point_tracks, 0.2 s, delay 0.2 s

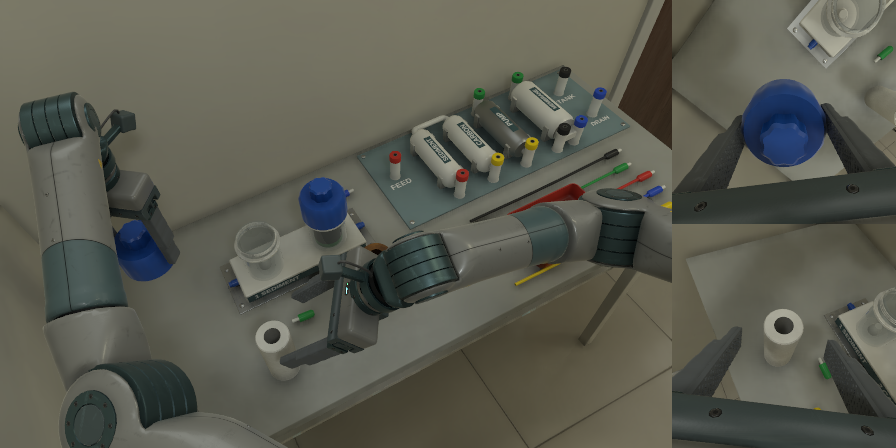R -59 155 804, -61 40 68, 11 -81 58, 96. L -298 40 830, 9 59 80, 97 12 -19, 84. Base. Camera 893, -9 -59 -80
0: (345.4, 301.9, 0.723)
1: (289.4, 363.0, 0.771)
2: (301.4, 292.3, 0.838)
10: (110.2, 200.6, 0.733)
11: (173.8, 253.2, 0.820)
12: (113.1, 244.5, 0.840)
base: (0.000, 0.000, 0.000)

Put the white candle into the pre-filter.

0: (330.8, 308.2, 0.742)
1: (277.3, 367.9, 0.790)
2: (289.4, 298.3, 0.857)
10: (110.3, 200.5, 0.733)
11: (170.8, 252.7, 0.820)
12: (115.9, 244.8, 0.839)
